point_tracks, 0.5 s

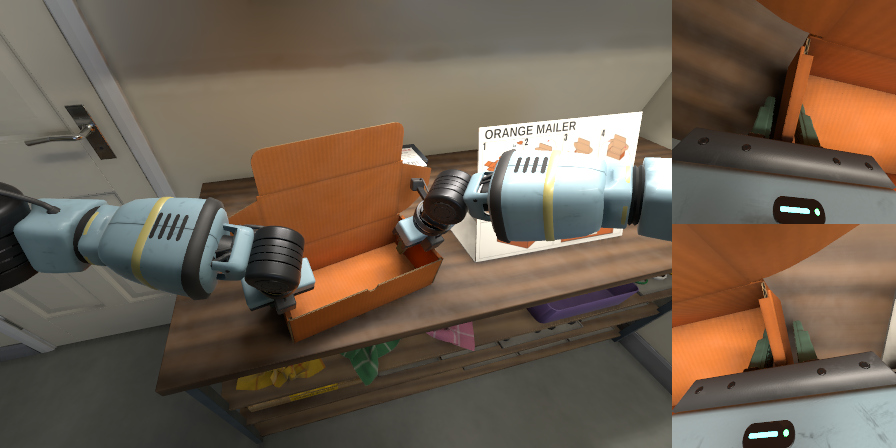R 170 53 629, -10 47 88, 91 -31 27, 26. L -110 148 531, -15 48 86, 92 -26 30, 26. Base. Camera 1320, 0 -72 -69
0: (427.1, 221.1, 0.524)
1: (398.2, 248.4, 0.623)
2: (414.6, 241.9, 0.636)
10: (277.8, 278.7, 0.427)
11: (291.4, 292.9, 0.538)
12: (268.7, 300.9, 0.524)
base: (0.000, 0.000, 0.000)

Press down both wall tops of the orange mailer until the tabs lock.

0: (424.7, 227.4, 0.534)
1: (398.2, 252.6, 0.635)
2: (414.4, 245.7, 0.647)
10: (280.3, 284.8, 0.439)
11: (289.8, 297.7, 0.549)
12: (267.3, 305.0, 0.533)
